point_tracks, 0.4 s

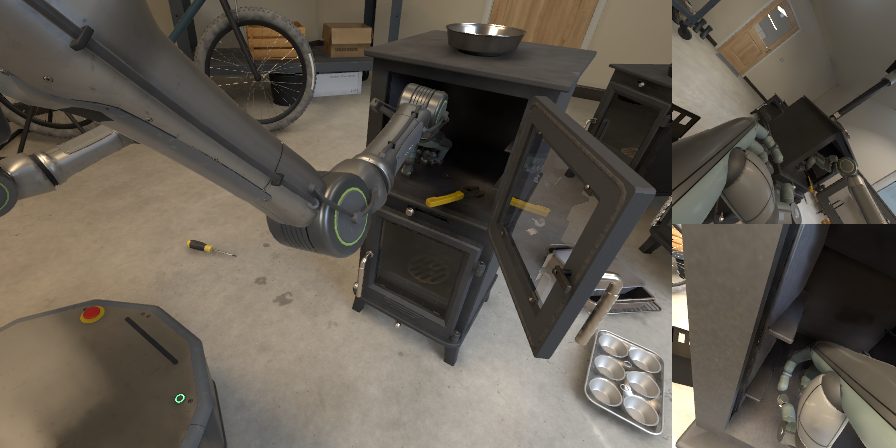R 178 -133 891, -14 67 73, 60 -53 60, 5, tips 12 39 128, 30 70 130, 8 53 83, -12 50 73, -26 48 67. L -228 -227 836, 81 37 -46, -59 46 -67, 19, tips 20 -30 128, 20 -82 130, 7 -51 88, -12 -48 78, -26 -47 71. Camera 921, 3 -81 -59
0: (423.5, 126.4, 0.804)
1: (405.3, 170.9, 0.884)
2: (410.2, 166.5, 0.899)
3: (0.012, 0.039, 0.128)
4: (0.030, 0.070, 0.130)
5: (0.008, 0.053, 0.083)
6: (-0.012, 0.050, 0.073)
7: (-0.026, 0.048, 0.067)
10: (202.2, 112.2, 0.891)
11: (229.0, 126.6, 0.823)
12: (242.2, 121.8, 0.849)
13: (0.020, -0.030, 0.128)
14: (0.020, -0.082, 0.130)
15: (0.007, -0.051, 0.088)
16: (-0.012, -0.048, 0.078)
17: (-0.026, -0.047, 0.071)

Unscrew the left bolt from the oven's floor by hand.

0: (423.5, 126.4, 0.804)
1: (405.8, 170.5, 0.885)
2: (409.7, 166.9, 0.897)
3: (0.022, 0.044, 0.126)
4: (0.022, 0.064, 0.128)
5: (0.008, 0.053, 0.082)
6: (-0.012, 0.050, 0.074)
7: (-0.025, 0.048, 0.066)
10: (202.2, 112.3, 0.891)
11: (229.0, 126.7, 0.823)
12: (242.3, 121.9, 0.849)
14: (0.020, -0.082, 0.129)
17: (-0.026, -0.047, 0.070)
